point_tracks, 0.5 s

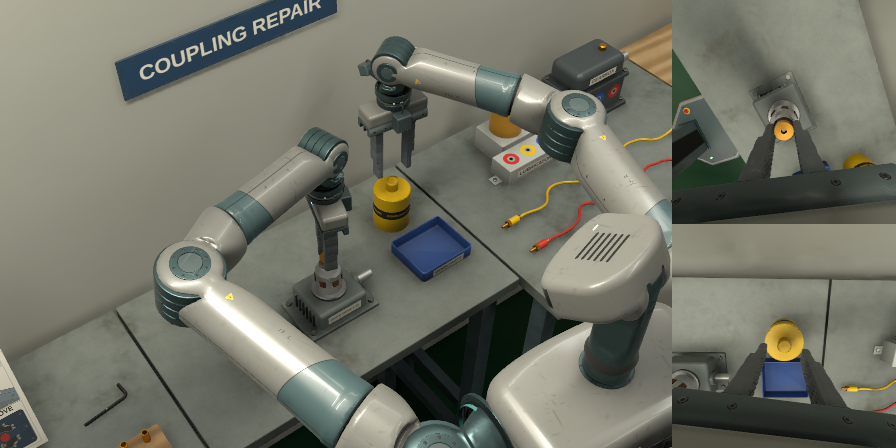R 114 -119 1810, 3 69 73, 89 -35 29, 54. L -15 61 1663, 3 69 73, -30 -69 66, 29. Base. Camera 1394, -3 -69 -72
0: (391.9, 118.8, 1.723)
1: (375.2, 170.6, 1.800)
2: (406.8, 158.4, 1.821)
10: (324.4, 210.5, 1.576)
11: (322.9, 246.2, 1.679)
12: (330.6, 264.9, 1.647)
base: (0.000, 0.000, 0.000)

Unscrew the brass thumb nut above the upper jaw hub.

0: (392.1, 118.8, 1.723)
1: (375.4, 170.5, 1.799)
2: (406.9, 158.4, 1.821)
10: (324.1, 210.3, 1.575)
11: (318.0, 245.8, 1.679)
12: (335.4, 265.1, 1.645)
